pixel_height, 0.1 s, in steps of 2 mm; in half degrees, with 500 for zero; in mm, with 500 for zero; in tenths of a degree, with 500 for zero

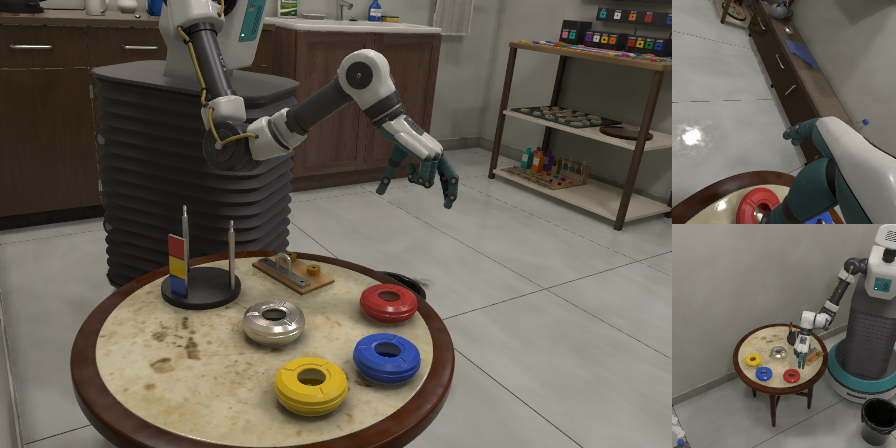R 158 325 952, 0 100 0, 96 0 -29, 96, tips 15 -12 123, 24 105 124, 6 106 125, -10 40 67, -22 39 60. Base. Camera 1030, 2 38 93, 100 -6 0

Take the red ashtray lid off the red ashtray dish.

R407218333500488499500t500500500i500500500m499500500r500500500l500500500
